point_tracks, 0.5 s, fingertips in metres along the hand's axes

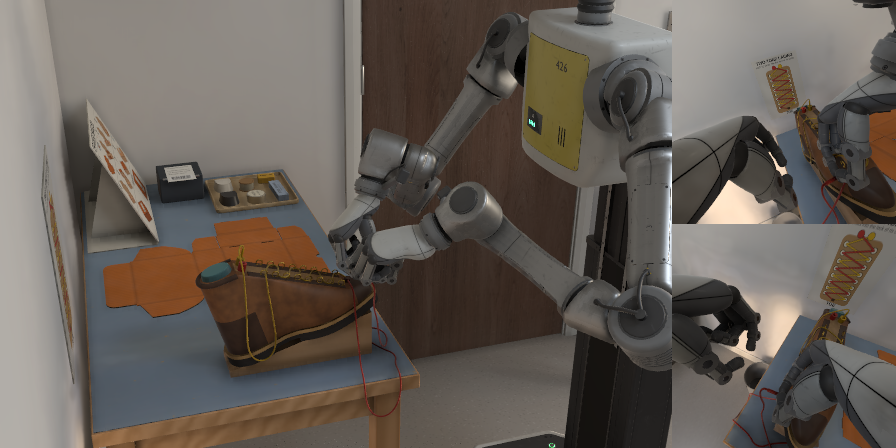R 55 94 1602, 30 94 15, -92 33 -22, 0, tips 19 44 123, 20 57 124, 7 49 68, -11 47 61. L 58 100 1521, -31 71 63, 93 10 34, 4, tips 17 -36 122, 19 -65 123, 7 -47 80, -11 -43 71. Base. Camera 935, -2 -91 -41
0: (345.2, 212.9, 1.585)
1: (369.3, 272.0, 1.604)
2: (359.5, 275.6, 1.600)
3 thumb: (0.019, 0.044, 0.123)
4 index: (0.020, 0.057, 0.124)
5 middle: (0.007, 0.049, 0.068)
6 ring: (-0.011, 0.047, 0.061)
10: (391.7, 231.5, 1.445)
11: (374.1, 280.0, 1.525)
12: (361.5, 278.9, 1.517)
13 thumb: (0.017, -0.036, 0.122)
14 index: (0.019, -0.065, 0.123)
15 middle: (0.007, -0.047, 0.080)
16 ring: (-0.011, -0.043, 0.071)
base: (0.000, 0.000, 0.000)

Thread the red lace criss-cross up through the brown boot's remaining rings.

0: (329.2, 217.4, 1.584)
1: (352.3, 277.2, 1.602)
2: (342.2, 280.5, 1.599)
3 thumb: (0.018, 0.048, 0.121)
4 index: (0.020, 0.053, 0.122)
10: (388.5, 233.1, 1.504)
11: (361.7, 279.2, 1.577)
12: (350.2, 276.1, 1.567)
16 ring: (-0.011, -0.042, 0.071)
